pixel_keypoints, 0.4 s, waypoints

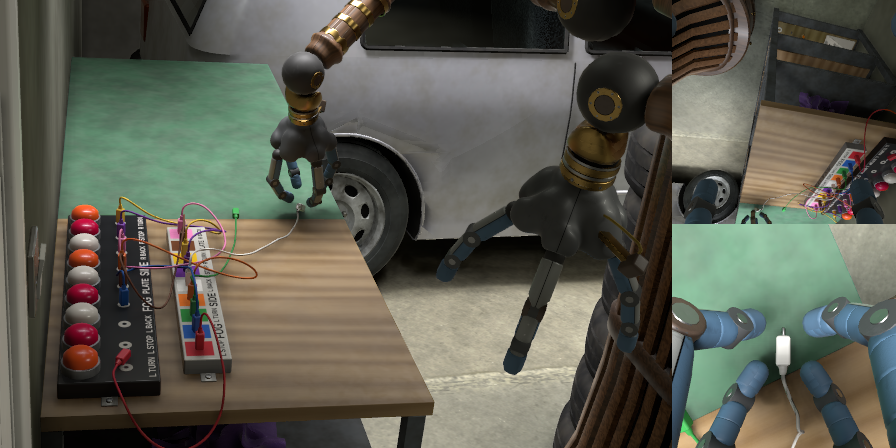R -67 -70 2150, -1 78 63, 46 57 -68, 48, tips 0 -33 179, 34 0 179, 0 34 179, -33 0 179. L 233 93 1202, -18 80 57, -36 49 -80, 195, tips 0 110 179, 110 0 179, 0 -110 179, -110 0 179. Base. Camera 885, 10 -90 -42

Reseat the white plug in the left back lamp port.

R467387505459443506474471504t500500500i501500500m500500500r500500500 L726497499674701499713548499 B500500500
